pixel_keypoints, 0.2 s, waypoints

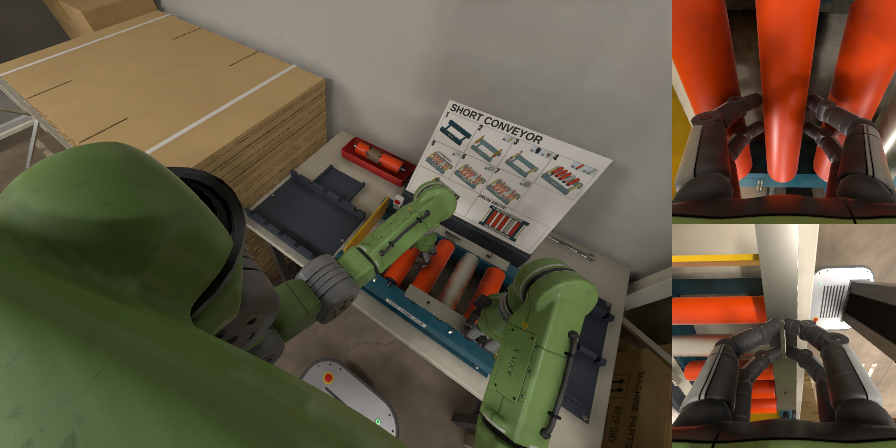R 315 238 599, 0 56 83, -60 66 -45, 0, tips 19 -9 146, 18 6 146, -18 7 146, -18 -8 146. L 221 89 807, 1 55 83, 80 50 -34, 47, tips 19 32 146, 18 -32 146, -18 -32 146, -18 32 146. Base. Camera 793, 0 -56 -83

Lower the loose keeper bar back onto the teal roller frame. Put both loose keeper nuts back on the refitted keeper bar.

R667635498t500524487i499461471m499466478r499539471 L582511500583553498561533502t500503500i500498500m500498500r500502500 B500500500
